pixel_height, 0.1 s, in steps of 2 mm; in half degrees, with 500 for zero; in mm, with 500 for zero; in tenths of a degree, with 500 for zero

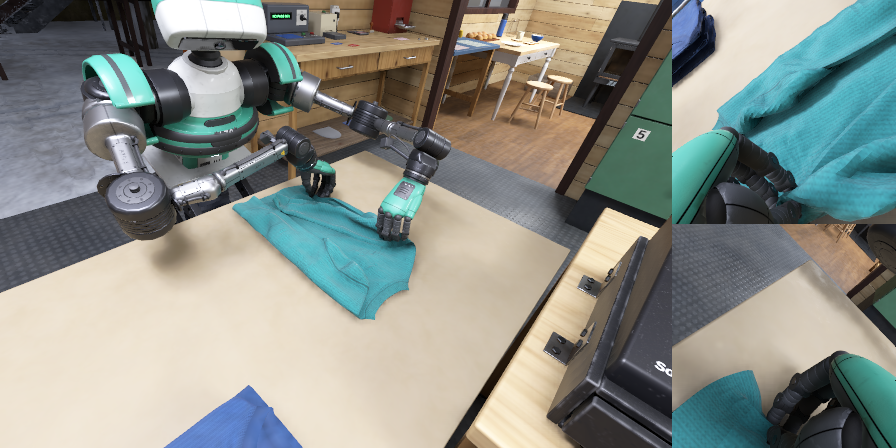R -17 516 810, 2 100 1, 56 -1 83, 0, tips 17 44 122, 23 59 125, 4 57 125, -13 54 122, -27 55 109. L 169 491 627, 5 100 5, 62 -7 78, 0, tips 18 -45 122, 23 -58 127, 3 -52 124, -13 -49 122, -28 -51 109. Base. Camera 1331, 6 61 79, 100 -9 0

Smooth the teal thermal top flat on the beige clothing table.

R312193406500500500500t502528485i497481492m500492497r500499500l500500500 L387231420t502473485i497524490m501508496r500500500l500500500 B500500500
